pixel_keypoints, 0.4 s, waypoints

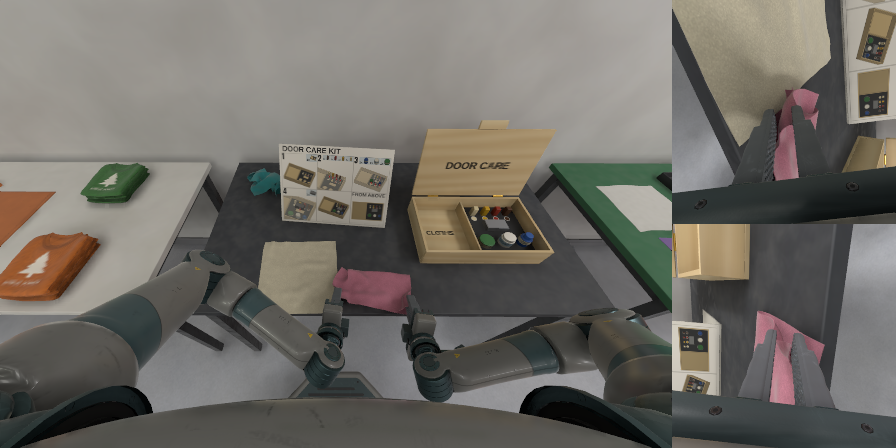R 232 246 748, 11 -29 95, -8 95 30, 18. L 4 226 759, 11 -29 95, 8 -95 -30, 19. Base. Head 0 52. Camera 772, 0 -62 -79

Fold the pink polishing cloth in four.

R585670463577615464574634470 L495655463500602465499623471 B500500500
